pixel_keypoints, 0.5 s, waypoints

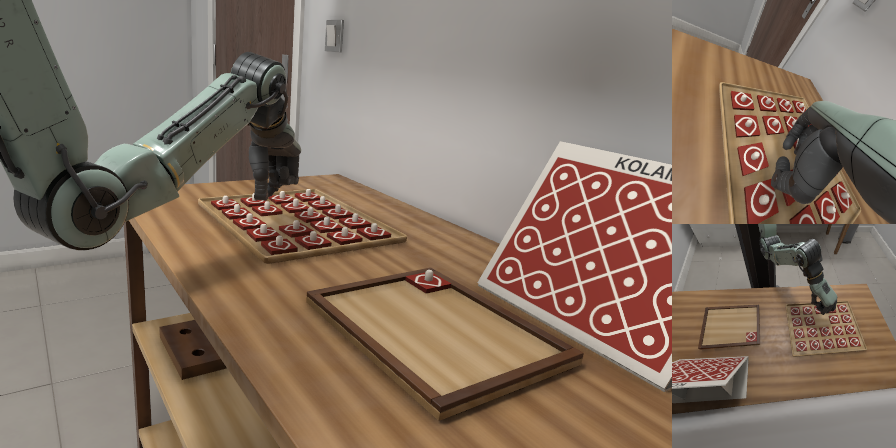R -131 -48 1010, -6 95 31, 20 -29 94, 6, tips 22 39 129, 24 74 131, 8 52 89, -13 48 80. Base. Camera 340, 7 -95 -31

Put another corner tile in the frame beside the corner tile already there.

R404375560402465557405458561t501500500i500500500m500500500r500500500
